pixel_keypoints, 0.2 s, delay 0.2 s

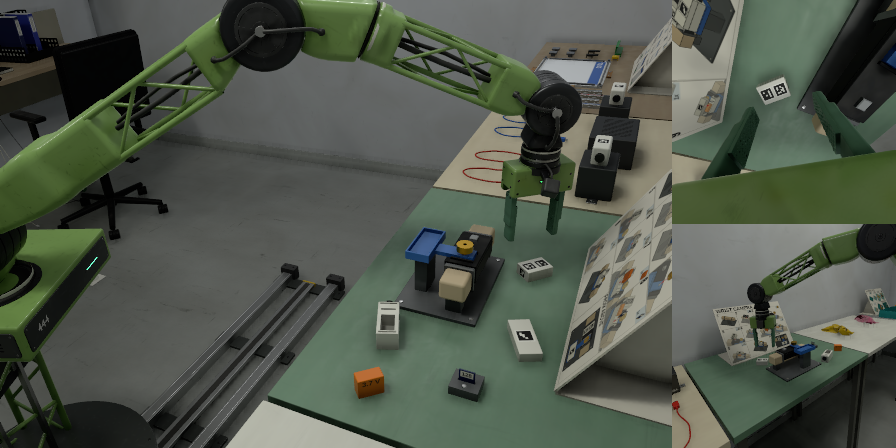R 353 15 1051, 6 87 49, -98 14 -14, 72. Base. Camera 648, -6 -87 -49

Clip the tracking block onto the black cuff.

R704456531719533533676549524 B500500500
